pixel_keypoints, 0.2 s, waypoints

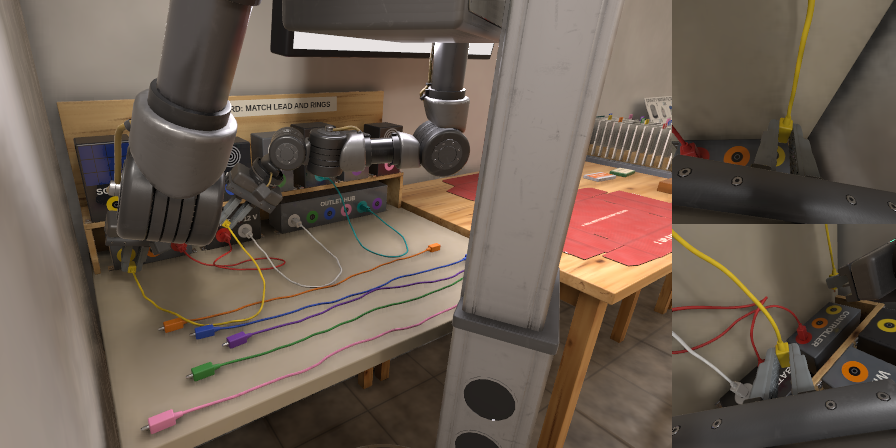R -233 -8 888, -66 68 31, -71 -43 -56, 14. L -407 80 824, -42 74 53, -82 -4 -58, 14. Base. Camera 437, 2 -93 -38

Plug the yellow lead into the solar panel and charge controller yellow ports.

R419431510386489504379482512 L312495519290558516302560506 B500500500
